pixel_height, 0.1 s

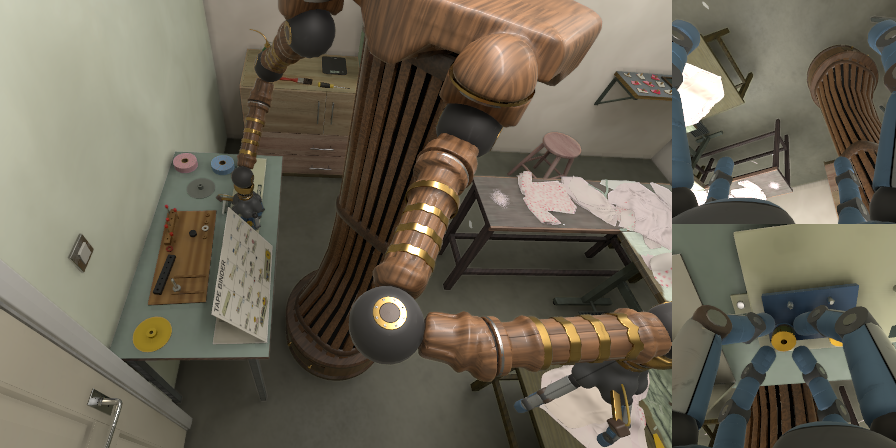R -252 1291 962, 0 100 0, 75 0 66, 34, tips 0 -27 179, 27 0 178, 0 27 178, -27 0 179. L 534 737 191, 0 100 0, -91 0 -42, 195, tips 0 110 179, 110 0 179, 0 -110 179, -110 0 179. Base. Camera 1339, 8 79 60, 100 -10 0

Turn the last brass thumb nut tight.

R248222047500447500493t500506500i497500501m500496501r505500500 L562381601 B500500500
